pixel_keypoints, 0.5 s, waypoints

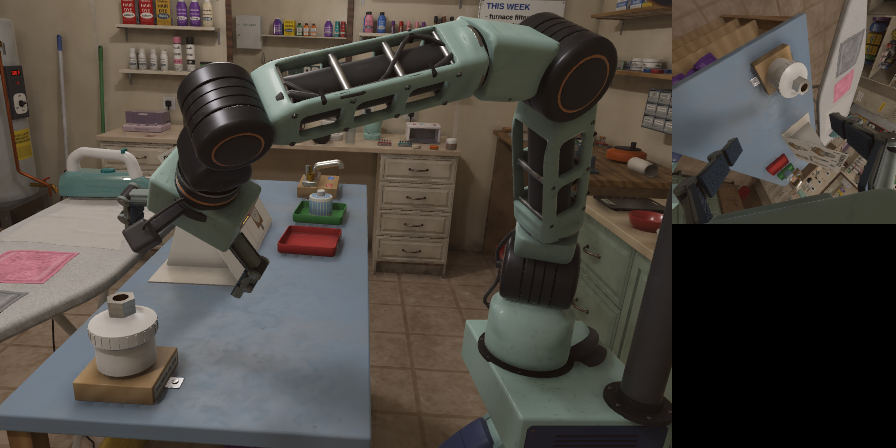R -189 46 656, -35 48 81, -86 -50 -7, 138. Base. Camera 1329, 3 -95 -32

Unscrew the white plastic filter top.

R292464580326632455281522608 B500500500
